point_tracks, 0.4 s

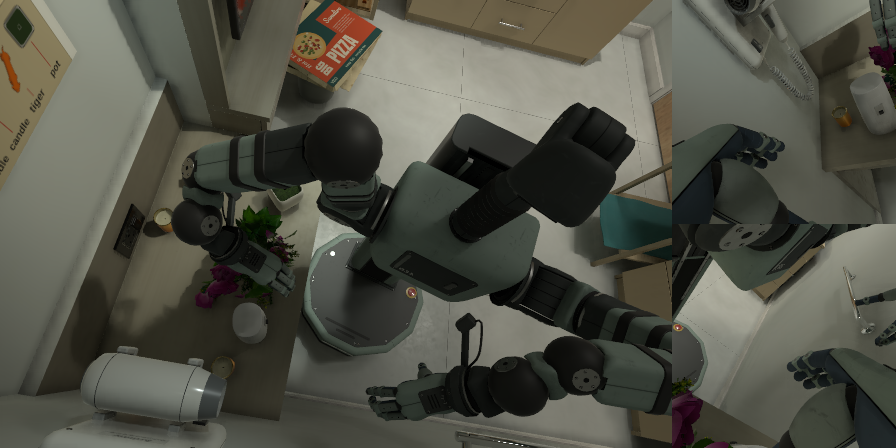R -135 88 708, -14 34 93, 90 44 -2, 81, tips 12 -15 101, 18 94 101, 3 95 103, -11 95 100. L 103 262 620, -22 18 96, 90 -35 27, 81, tips 13 10 103, 18 -89 104, 3 -89 105, -11 -90 102. Base. Camera 1007, 14 -34 -93
0: (261.7, 252.4, 0.596)
1: (240.9, 257.6, 0.709)
2: (288.0, 280.9, 0.706)
3: (0.012, -0.015, 0.101)
4: (0.018, 0.094, 0.101)
5: (0.003, 0.095, 0.103)
6: (-0.011, 0.095, 0.100)
10: (429.8, 399.4, 0.505)
11: (421.8, 366.1, 0.634)
12: (370.4, 394.1, 0.607)
13: (0.013, 0.010, 0.103)
14: (0.018, -0.089, 0.104)
15: (0.003, -0.089, 0.105)
16: (-0.011, -0.090, 0.102)
base: (0.000, 0.000, 0.000)

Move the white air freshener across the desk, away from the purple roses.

0: (260.7, 295.1, 0.607)
1: (237.9, 301.5, 0.714)
2: (289.8, 309.3, 0.722)
4: (0.017, 0.094, 0.101)
10: (429.7, 399.5, 0.505)
11: (421.6, 366.1, 0.634)
12: (370.3, 394.1, 0.607)
